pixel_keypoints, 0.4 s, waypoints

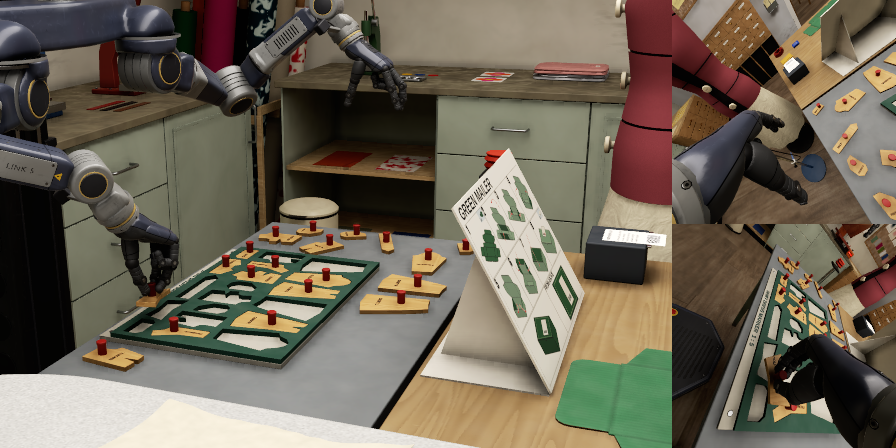R -311 104 1532, 6 97 22, 59 -21 78, 7, tips 15 36 124, 24 59 126, 6 57 125, -10 41 63, -21 39 57. L 82 -264 2003, 1 96 29, -93 -10 34, 96, tips 15 12 123, 23 -106 124, 6 -106 125, -10 -40 66, -21 -39 60. Base. Camera 612, -1 -96 -29

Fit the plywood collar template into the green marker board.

R316489529320594529331589523t500503499i500498499m500499500r500500500l500500500 L536236500511317500561321500t500500500i500500500m499500500r500500500l500500501 B500500500
